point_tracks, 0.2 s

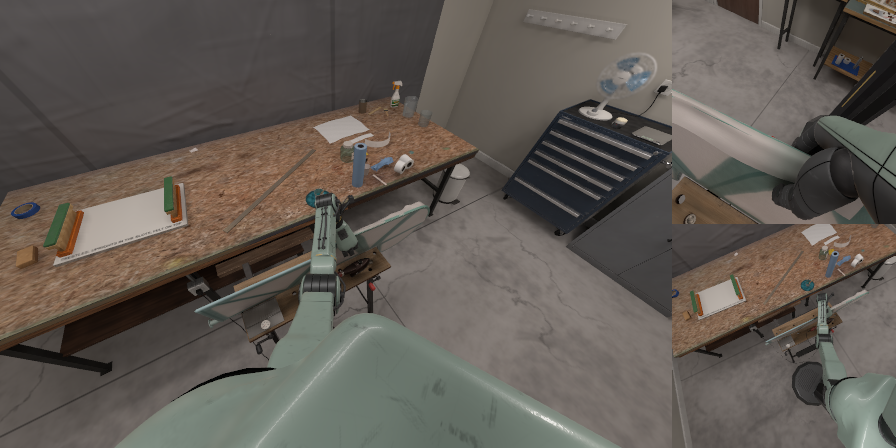R 50 76 1011, 2 23 97, 50 84 -21, 9, tips 19 52 148, 27 80 150, 5 80 149, -17 79 145. Base. Head -60 50. Camera 1799, 0 -64 -77
0: (347.3, 235.4, 0.894)
1: (344.7, 237.4, 1.014)
2: (348.1, 243.0, 1.008)
3: (0.019, 0.052, 0.148)
4: (0.027, 0.080, 0.150)
5: (0.005, 0.080, 0.149)
6: (-0.017, 0.079, 0.145)
base: (0.000, 0.000, 0.000)
head: (-1.041, 0.878)

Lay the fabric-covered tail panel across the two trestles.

0: (346.0, 233.6, 0.898)
1: (344.3, 236.9, 1.016)
2: (346.6, 240.8, 1.012)
3: (0.024, 0.082, 0.133)
4: (0.026, 0.061, 0.144)
5: (0.005, 0.076, 0.147)
6: (-0.016, 0.075, 0.144)
head: (-1.039, 0.878)
